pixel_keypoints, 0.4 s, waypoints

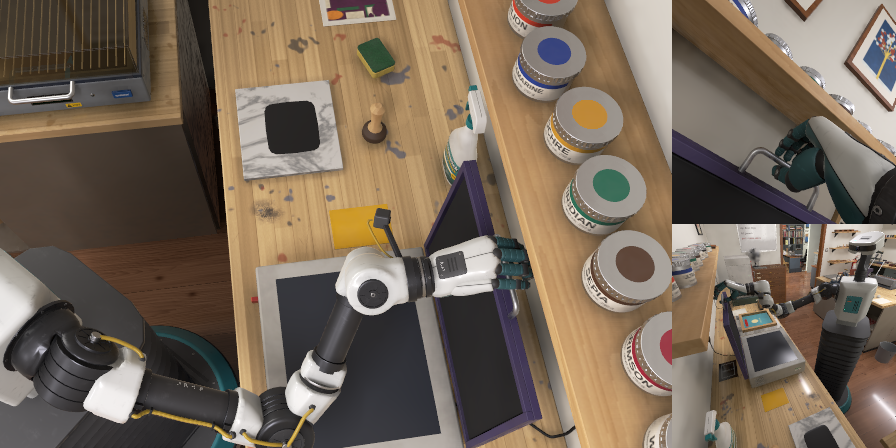R 266 56 1005, 82 13 55, 55 -41 -73, 13, tips 15 31 125, 22 59 125, 4 60 125, -13 59 122, -28 63 110. Camera 1439, 3 -41 -91

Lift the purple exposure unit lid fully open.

R615542498659565506687544490t500490500i498513501m500512500r500513500l500511499
